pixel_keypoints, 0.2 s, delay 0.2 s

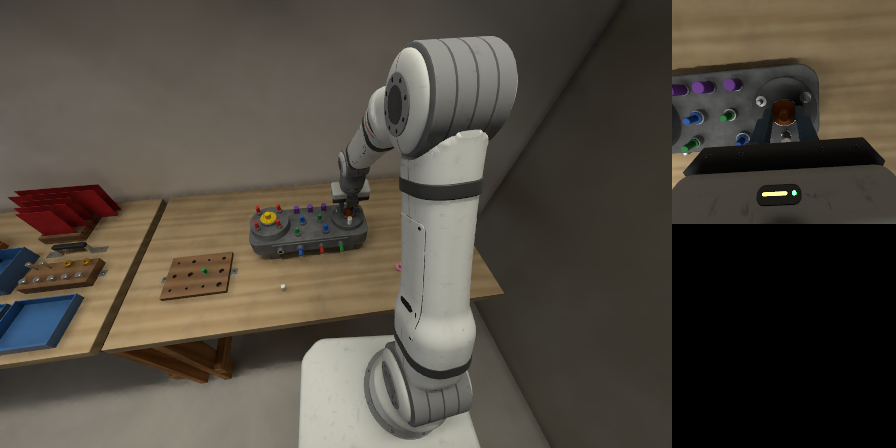R 40 -54 800, -3 45 89, 99 -11 9, 32. Base. Head -3 49. Camera 725, 0 -65 -76

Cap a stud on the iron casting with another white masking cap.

R514441495504475496517472495 B500500500
